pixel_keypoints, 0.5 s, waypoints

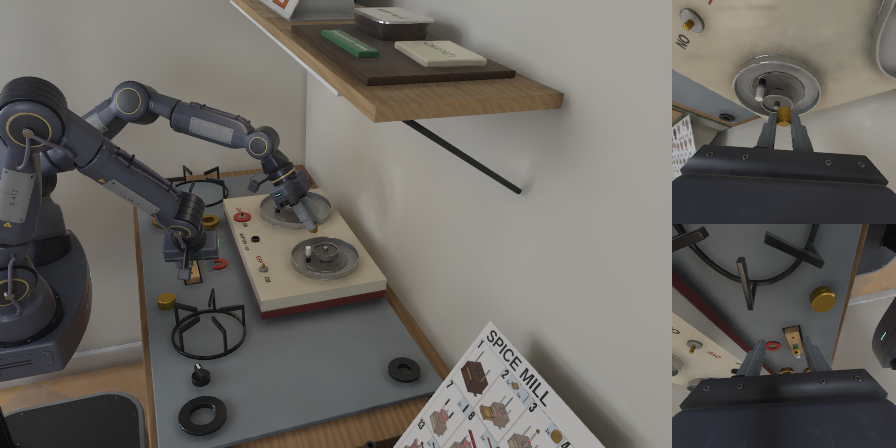R -317 96 1248, -12 51 85, -98 5 -17, 53. L -57 -4 1333, 51 83 23, 37 -45 81, 20. Base. Camera 827, 4 -87 -50

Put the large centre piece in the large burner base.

R333561500345583507313596491 L462449486490508485485517489 B500500500
